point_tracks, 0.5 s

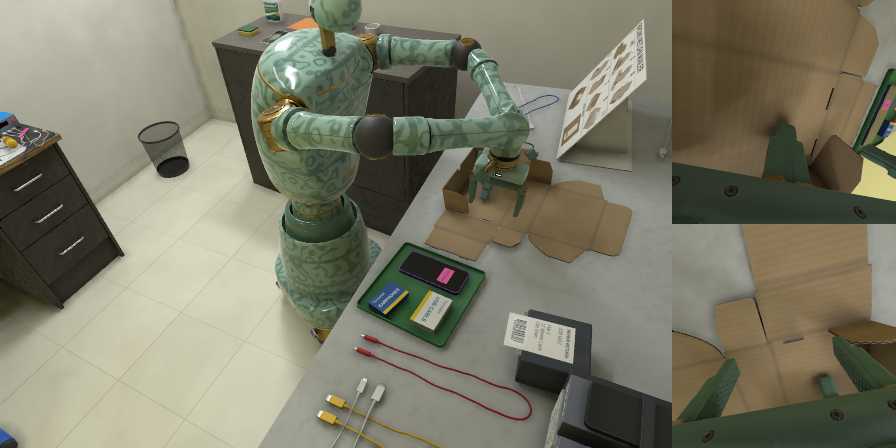R 387 -49 1113, 8 72 68, -84 -32 44, 100. L 402 -77 1225, -24 96 14, -52 0 -86, 0. Base. Camera 814, -11 -74 -66
0: (501.1, 163.2, 1.031)
1: (517.8, 210.7, 1.086)
2: (469.2, 195.8, 1.140)
10: (496.6, 150.8, 1.208)
11: (483.1, 194.4, 1.216)
12: (484.8, 194.8, 1.233)
base: (0.000, 0.000, 0.000)

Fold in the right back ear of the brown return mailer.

0: (486.3, 157.3, 1.044)
1: (500.4, 204.9, 1.104)
2: (453.6, 188.4, 1.153)
10: (496.2, 154.0, 1.213)
11: (482.6, 197.4, 1.223)
12: (484.4, 197.6, 1.240)
